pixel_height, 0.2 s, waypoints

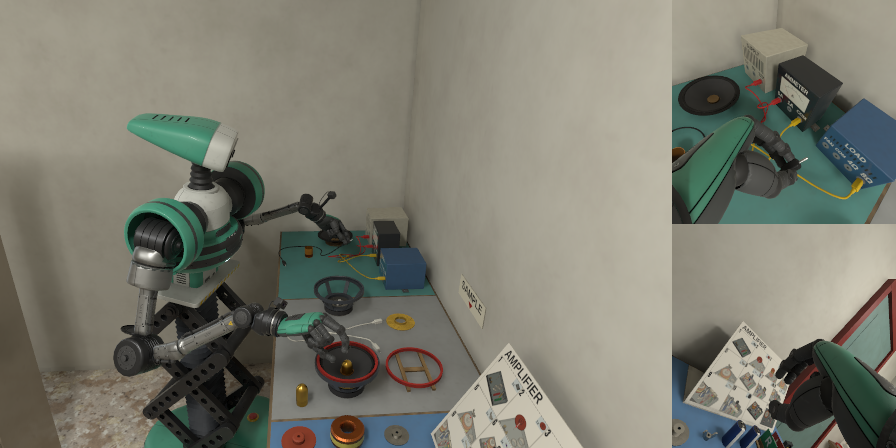R 17 649 822, 69 63 -36, 64 -76 -10, 29, tips 15 25 124, 23 68 125, 6 69 126, -10 40 66, -21 39 59. L 53 737 1606, 56 75 -35, -31 -20 -93, 7, tips 15 -34 125, 22 -56 126, 6 -57 125, -10 -43 56, -22 -42 51. Base. Camera 886, 1 38 92, 100 -2 0

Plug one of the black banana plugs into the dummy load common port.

R336350237500500500501t500500500i500500500m500500500l500500500 L345253105478487542493t503473490i498514494m499511494r500500500l501501501 B500500500
